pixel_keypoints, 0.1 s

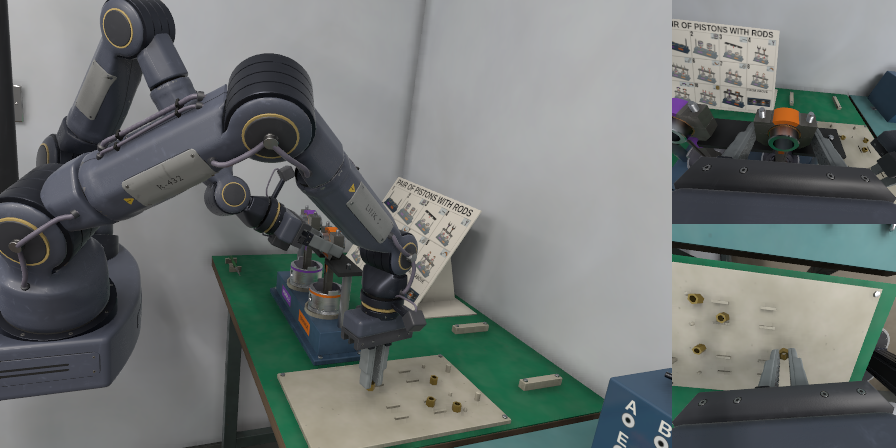R 58 253 811, -10 96 25, -84 6 -54, 12. L -15 40 976, 80 40 45, 36 27 -89, 74. Base. Camera 484, 10 -96 -25

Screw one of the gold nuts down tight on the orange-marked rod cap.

R543587496539686494530691499 L440492500499539504485519496 B500500500
